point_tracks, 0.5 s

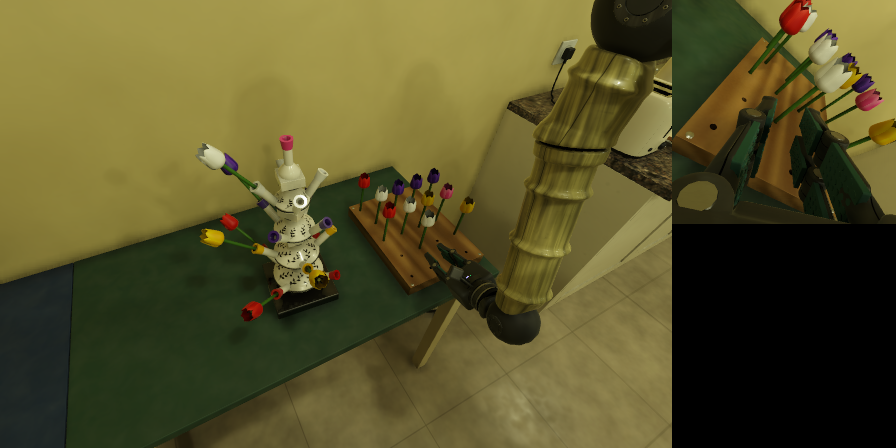R 252 84 797, -30 -39 87, 80 -60 1, 26. Base. Camera 706, 3 -69 -72
0: (471.4, 285.0, 0.693)
1: (431.2, 263.2, 0.797)
2: (446.3, 251.8, 0.798)
base: (0.000, 0.000, 0.000)

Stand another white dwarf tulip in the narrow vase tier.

0: (476.1, 259.6, 0.703)
1: (434.3, 254.8, 0.811)
2: (447.8, 244.1, 0.821)
